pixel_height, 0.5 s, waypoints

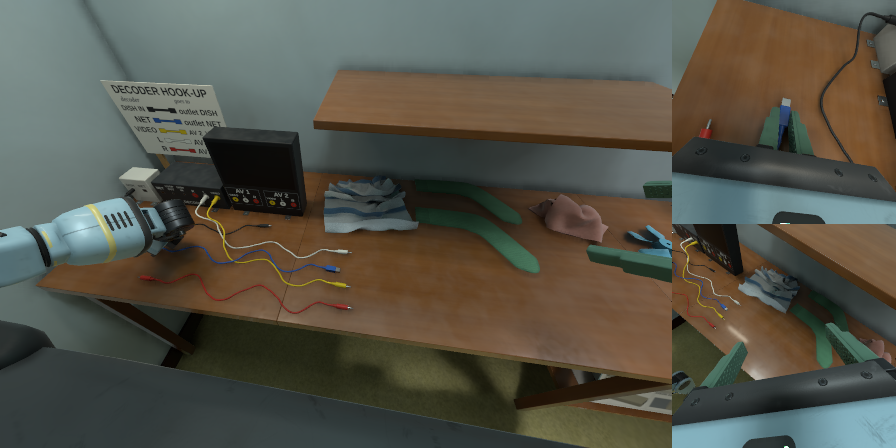R 352 197 189, -29 60 74, 75 -34 57, 110. L -534 536 417, -71 69 15, 21 0 98, 14. Base. Head 9 47. Camera 562, 0 73 68, 100 0 0

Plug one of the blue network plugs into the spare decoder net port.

R633221365 L154229065500544500486 B500500500
